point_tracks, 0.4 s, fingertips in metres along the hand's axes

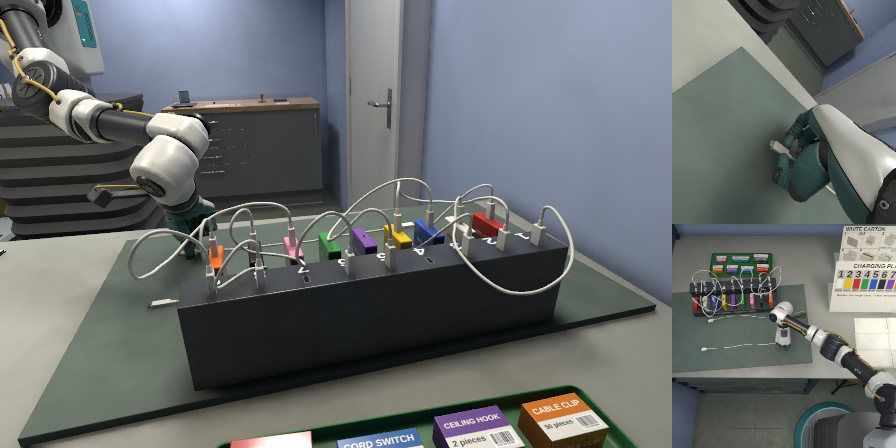R -267 59 742, 12 90 42, -27 -38 89, 1, tips 18 34 106, 18 57 107, 7 43 64, -10 41 57, -21 40 52. Base. Camera 347, -2 -92 -39
0: (174.8, 195.3, 0.691)
1: (193.3, 256.7, 0.732)
2: (193.9, 251.7, 0.751)
3 thumb: (0.018, 0.034, 0.106)
4 index: (0.018, 0.057, 0.107)
5 middle: (0.007, 0.043, 0.064)
6 ring: (-0.010, 0.041, 0.057)
7 little: (-0.021, 0.040, 0.052)
base: (0.000, 0.000, 0.000)

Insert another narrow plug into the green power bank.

0: (173.9, 190.5, 0.687)
1: (192.7, 252.3, 0.730)
2: (193.3, 247.6, 0.747)
3 thumb: (0.018, 0.041, 0.103)
4 index: (0.019, 0.051, 0.104)
5 middle: (0.007, 0.045, 0.063)
6 ring: (-0.011, 0.042, 0.056)
7 little: (-0.021, 0.042, 0.050)
